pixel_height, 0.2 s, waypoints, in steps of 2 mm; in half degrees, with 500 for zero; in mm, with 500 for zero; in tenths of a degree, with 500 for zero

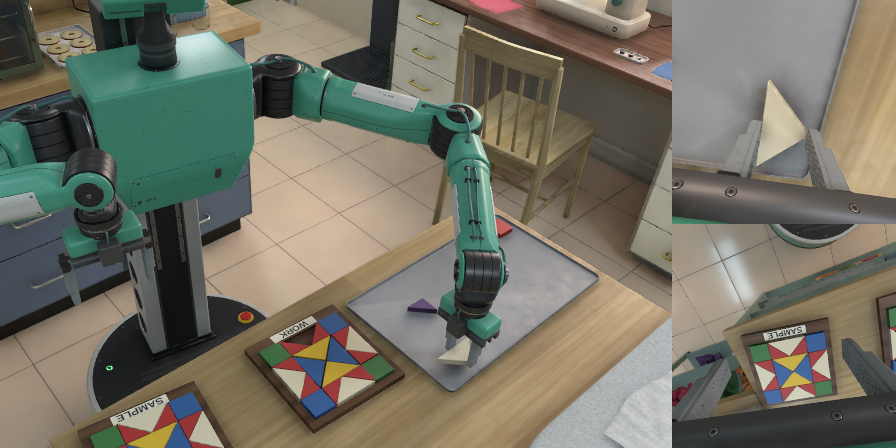R -334 811 855, 0 100 0, 86 0 50, 110. L 280 1036 929, -1 100 0, 65 1 -76, 44. Base. Camera 1853, 2 62 79, 100 -4 0

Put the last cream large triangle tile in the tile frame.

R112283521 L453342419500500500494 B500500500
